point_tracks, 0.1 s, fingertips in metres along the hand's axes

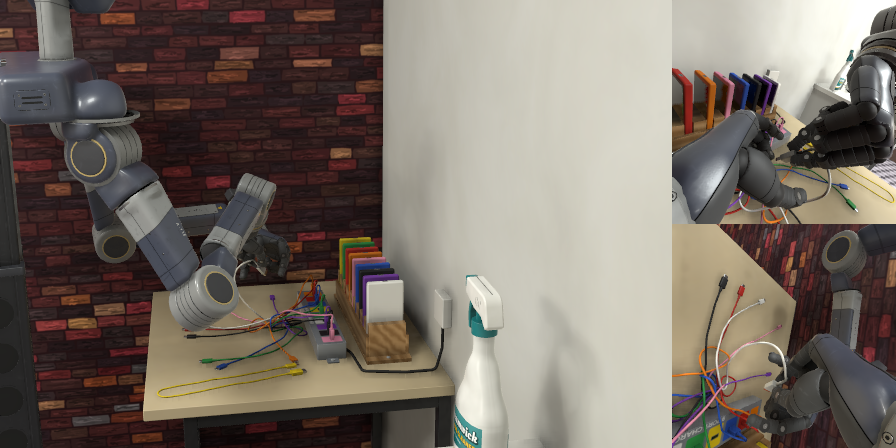R -170 84 1939, 43 61 67, -86 4 52, 0, tips 15 35 124, 16 53 126, 7 45 63, -10 43 56, -22 42 51. L -158 105 1948, -17 71 -68, -94 10 34, 50, tips 15 -2 125, 15 -91 126, 6 -43 74, -10 -40 66, -22 -39 60. Base. Camera 739, -1 -97 -26
0: (227.9, 228.1, 1.859)
1: (260.0, 261.6, 1.934)
2: (252.5, 261.8, 1.944)
3 thumb: (0.015, 0.035, 0.124)
4 index: (0.016, 0.053, 0.126)
5 middle: (0.007, 0.045, 0.063)
6 ring: (-0.010, 0.043, 0.056)
7 little: (-0.022, 0.042, 0.051)
10: (274.3, 231.8, 2.030)
11: (247.6, 272.7, 1.960)
12: (276.9, 270.2, 1.936)
13 thumb: (0.015, -0.002, 0.125)
14 index: (0.015, -0.091, 0.126)
15 middle: (0.006, -0.043, 0.074)
16 ring: (-0.010, -0.040, 0.066)
17 little: (-0.022, -0.039, 0.060)
base: (0.000, 0.000, 0.000)

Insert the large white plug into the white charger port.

0: (225.1, 228.9, 1.847)
1: (257.7, 262.7, 1.921)
2: (250.2, 262.9, 1.932)
3 thumb: (0.016, 0.047, 0.120)
4 index: (0.018, 0.041, 0.121)
10: (276.2, 229.9, 2.040)
11: (249.7, 270.6, 1.970)
12: (279.1, 268.0, 1.946)
13 thumb: (0.015, -0.002, 0.124)
15 middle: (0.006, -0.043, 0.073)
